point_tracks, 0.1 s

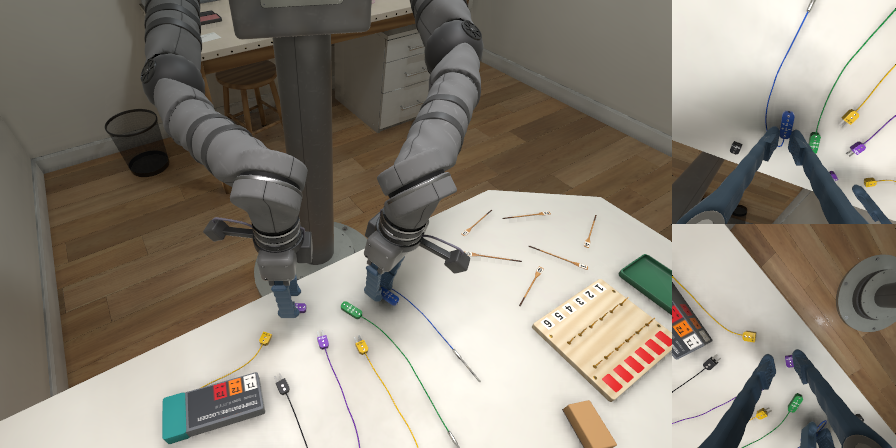R -78 126 651, 1 70 72, 0 -72 70, 26. L 75 109 680, -10 64 76, -66 53 -53, 14. Camera 1381, -1 -69 -72
0: (280.4, 252.5, 0.565)
1: (287.1, 310.6, 0.635)
2: (289.5, 287.1, 0.667)
10: (392.9, 244.3, 0.588)
11: (372.0, 291.4, 0.671)
12: (383.8, 279.2, 0.689)

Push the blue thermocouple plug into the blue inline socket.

0: (280.6, 253.1, 0.564)
1: (287.1, 310.9, 0.635)
2: (289.4, 287.4, 0.667)
10: (388.4, 249.0, 0.603)
11: (370.9, 292.0, 0.689)
12: (376.6, 284.3, 0.701)
